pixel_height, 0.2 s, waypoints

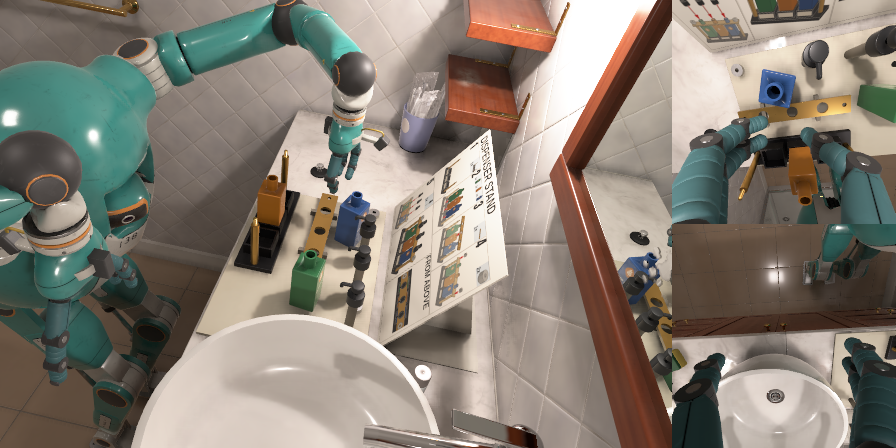R -240 534 360, 0 100 0, 18 0 98, 126, tips 0 -75 146, 12 74 147, -12 74 147. L 81 596 779, 2 100 6, -39 6 -92, 36, tips 0 27 145, 12 -26 147, -12 -26 147. Base. Camera 773, 8 68 73, 99 -12 0

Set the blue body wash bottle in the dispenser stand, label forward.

R092319239 L355181173499483498501t500500500i500500500m500500500 B500500500
